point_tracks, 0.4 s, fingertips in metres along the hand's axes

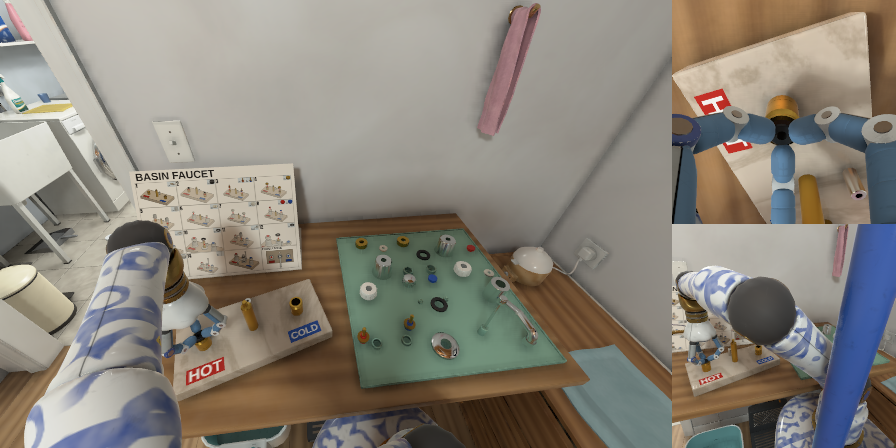R -279 227 521, -1 78 63, 39 -57 72, 13, tips 0 -16 133, 12 6 133, -13 7 132. Base. Camera 571, 0 -78 -62
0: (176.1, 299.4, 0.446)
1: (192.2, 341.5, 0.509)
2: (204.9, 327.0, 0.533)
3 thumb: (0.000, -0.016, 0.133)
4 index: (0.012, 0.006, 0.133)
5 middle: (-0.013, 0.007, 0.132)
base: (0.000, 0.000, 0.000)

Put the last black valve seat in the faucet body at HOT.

0: (176.0, 299.4, 0.445)
1: (192.3, 341.3, 0.509)
2: (204.7, 327.2, 0.532)
5 middle: (-0.014, 0.007, 0.133)
